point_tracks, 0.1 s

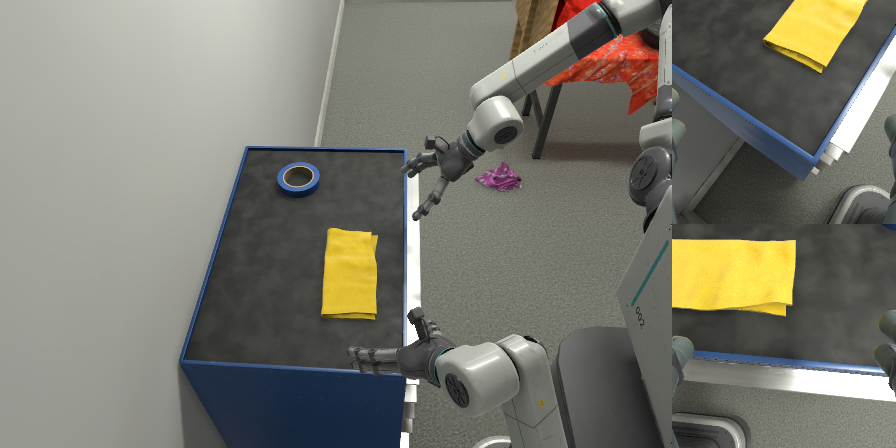R 171 -72 1168, -63 54 56, -4 -74 67, 119, tips 0 -69 146, 12 67 146, -12 68 146. L 99 203 911, -37 0 93, 89 -30 35, 126, tips 0 76 145, 12 -74 147, -12 -74 147. Camera 1935, -5 -67 -74
0: (454.0, 157.3, 1.101)
1: (417.5, 213.5, 1.121)
2: (408.5, 169.2, 1.214)
3: (0.000, -0.069, 0.146)
4: (0.012, 0.067, 0.146)
5: (-0.012, 0.068, 0.146)
10: (430.1, 357.7, 0.799)
11: (427.7, 325.4, 0.936)
12: (355.5, 357.5, 0.885)
13: (0.000, 0.076, 0.145)
14: (0.012, -0.074, 0.147)
15: (-0.012, -0.074, 0.147)

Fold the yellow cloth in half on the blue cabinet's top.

0: (456.0, 155.8, 1.100)
1: (419.6, 212.3, 1.120)
2: (410.3, 168.0, 1.213)
4: (0.012, 0.067, 0.147)
5: (-0.012, 0.067, 0.146)
10: (433.0, 357.9, 0.795)
11: (430.4, 325.5, 0.933)
12: (357.9, 357.8, 0.881)
13: (0.000, 0.075, 0.145)
